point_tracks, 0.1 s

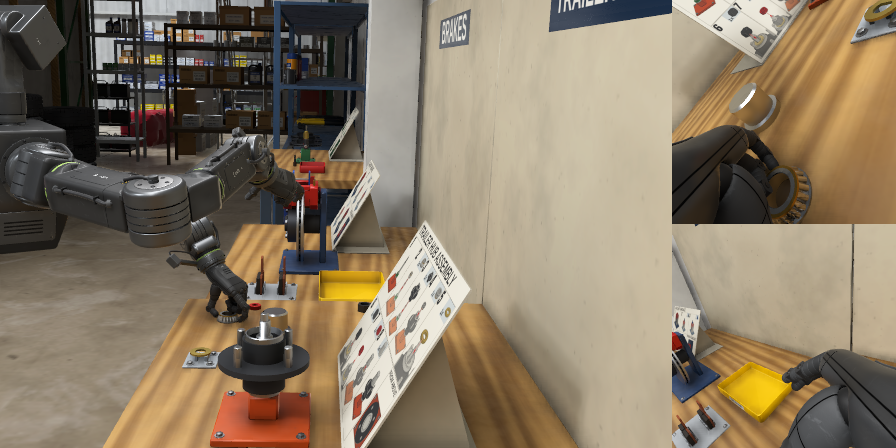R -133 -59 1544, -31 47 82, 93 -3 37, 81, tips 13 -10 103, 20 88 105, 6 90 105, -9 34 55, -18 33 50. L -229 203 1561, -2 98 21, -88 -12 47, 34, tips 12 -8 92, 13 -71 93, 5 -36 62, -8 -34 56, -18 -33 50. Base. Camera 1368, 2 -98 -21
0: (286.1, 164.1, 1.445)
1: (248.0, 195.5, 1.525)
2: (294.2, 194.6, 1.563)
3: (0.013, -0.010, 0.103)
4: (0.020, 0.088, 0.105)
5: (0.006, 0.090, 0.105)
6: (-0.009, 0.034, 0.055)
7: (-0.018, 0.033, 0.050)
10: (226.4, 264.2, 1.537)
11: (216.7, 316.8, 1.574)
12: (237.1, 321.4, 1.549)
13: (0.012, -0.008, 0.092)
14: (0.013, -0.071, 0.093)
15: (0.005, -0.036, 0.062)
16: (-0.008, -0.034, 0.056)
17: (-0.018, -0.033, 0.050)
base: (0.000, 0.000, 0.000)

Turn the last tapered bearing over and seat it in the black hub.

0: (286.5, 164.0, 1.445)
1: (248.3, 195.3, 1.525)
2: (294.4, 194.5, 1.563)
4: (0.020, 0.089, 0.104)
7: (-0.017, 0.033, 0.049)
10: (226.6, 265.5, 1.537)
11: (218.0, 318.2, 1.573)
12: (236.0, 322.3, 1.551)
13: (0.013, -0.013, 0.091)
14: (0.014, -0.066, 0.092)
